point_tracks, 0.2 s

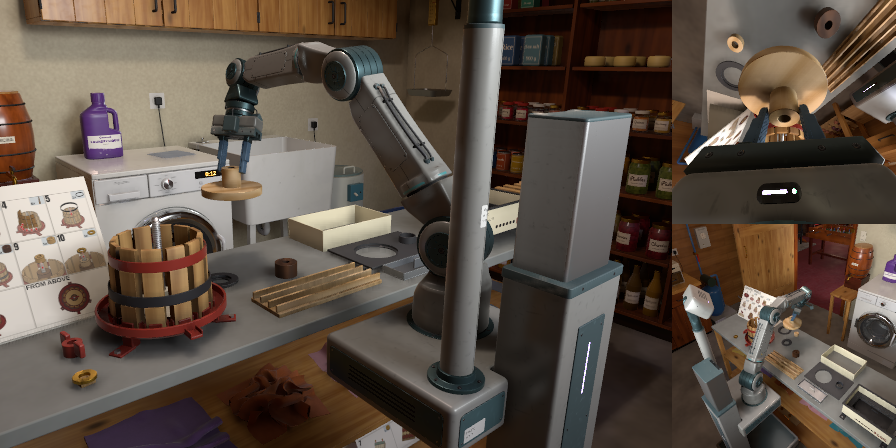R -245 -132 1273, -11 99 -10, 97 8 -24, 43. Base. Camera 1265, 1 -96 -28
0: (237.5, 117.2, 1.285)
1: (218.6, 165.9, 1.281)
2: (243.4, 167.5, 1.265)
base: (0.000, 0.000, 0.000)

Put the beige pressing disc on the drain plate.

0: (224.8, 112.9, 1.231)
1: (207.1, 163.8, 1.225)
2: (228.7, 165.2, 1.212)
